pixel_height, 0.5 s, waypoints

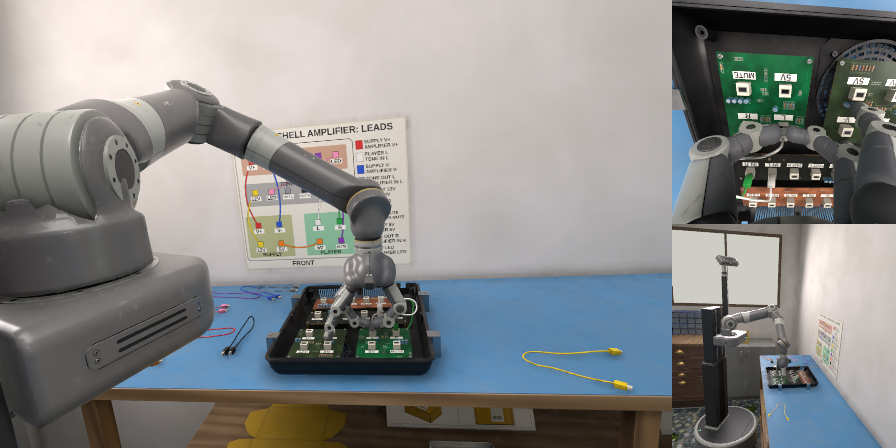R 49 390 768, -2 100 1, -99 -2 14, 4, tips 0 -15 159, 30 95 176, 0 12 161, -30 94 176. Base. Camera 437, -2 19 98, 100 8 0

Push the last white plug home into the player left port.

R371324050500500500496t500500498i500520489m500498497r500522488 B500500500
